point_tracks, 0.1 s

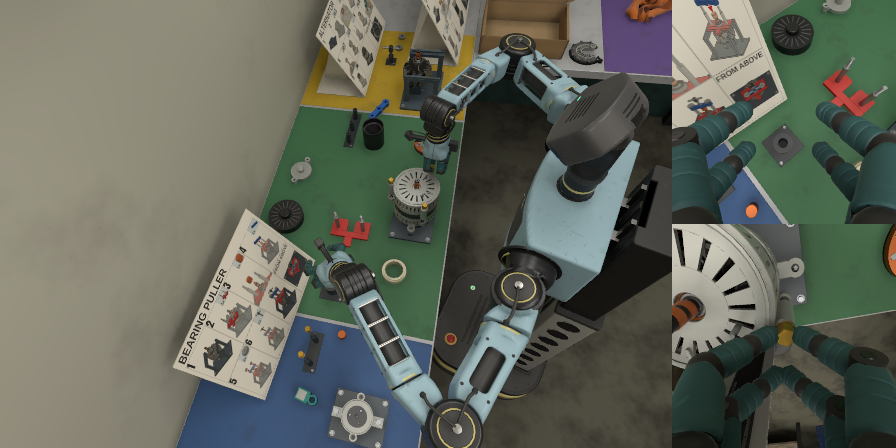R 291 -164 1213, 20 48 85, 40 -83 38, 8, tips 19 -11 130, 19 14 130, -19 4 130, -19 -6 130. L -29 94 1051, -30 -11 95, 80 -56 19, 47, tips 19 32 131, 19 -32 131, -19 -32 131, -19 32 131. Base. Camera 1198, -12 -46 -88
0: (436.8, 138.5, 1.111)
1: (434.9, 169.8, 1.208)
2: (438.0, 162.0, 1.219)
3: (0.019, -0.011, 0.130)
4: (0.019, 0.014, 0.130)
5: (-0.019, 0.004, 0.130)
6: (-0.019, -0.006, 0.130)
10: (338.1, 271.6, 0.938)
11: (334.2, 253.0, 1.058)
12: (312.3, 268.7, 1.045)
13: (0.019, 0.032, 0.131)
14: (0.019, -0.032, 0.131)
15: (-0.019, -0.032, 0.131)
16: (-0.019, 0.032, 0.131)
base: (0.000, 0.000, 0.000)

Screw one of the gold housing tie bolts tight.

0: (436.8, 139.3, 1.109)
1: (432.5, 170.0, 1.208)
2: (438.0, 166.5, 1.211)
3: (0.019, 0.003, 0.124)
4: (0.019, -0.008, 0.120)
5: (-0.019, -0.018, 0.117)
6: (-0.019, 0.014, 0.118)
10: (338.4, 271.5, 0.937)
11: (334.5, 253.0, 1.057)
12: (312.6, 268.7, 1.045)
13: (0.019, 0.032, 0.132)
